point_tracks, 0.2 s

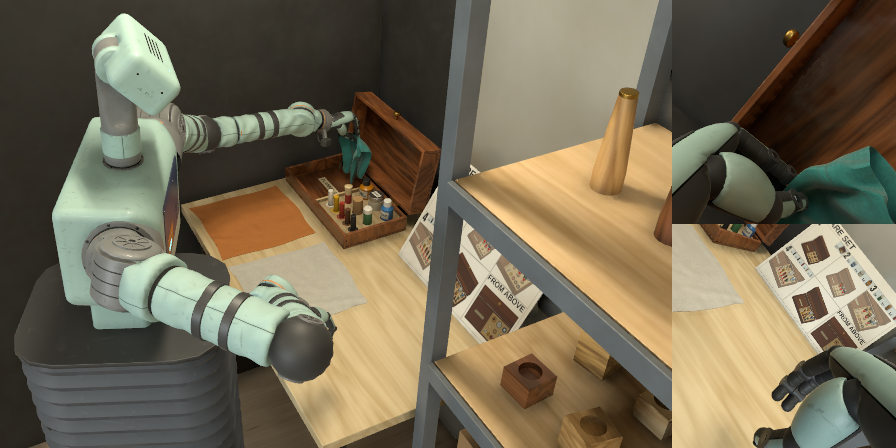R -44 235 1505, -1 81 59, 78 -37 51, 27, tips 13 20 104, 18 59 105, 3 59 105. L 54 -249 2150, 42 51 75, -69 72 -11, 0, tips 13 -30 105, 18 -42 106, 4 -41 105. Base. Camera 1218, 0 -81 -59
0: (311.8, 296.8, 1.434)
1: (303.1, 347.8, 1.494)
2: (321.8, 337.2, 1.517)
3: (0.013, 0.020, 0.104)
4: (0.018, 0.059, 0.105)
5: (0.003, 0.059, 0.105)
10: (336.6, 107.8, 2.060)
11: (351.8, 137.0, 2.149)
12: (356.7, 132.0, 2.151)
13: (0.013, -0.030, 0.105)
14: (0.018, -0.042, 0.106)
15: (0.004, -0.041, 0.105)
base: (0.000, 0.000, 0.000)

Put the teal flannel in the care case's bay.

0: (311.7, 296.9, 1.434)
1: (303.0, 347.8, 1.494)
2: (321.8, 337.2, 1.517)
5: (0.004, 0.059, 0.105)
10: (335.1, 114.9, 2.071)
11: (350.6, 143.4, 2.160)
12: (355.5, 138.3, 2.162)
13: (0.016, -0.058, 0.092)
14: (0.015, -0.023, 0.095)
15: (0.004, -0.034, 0.100)
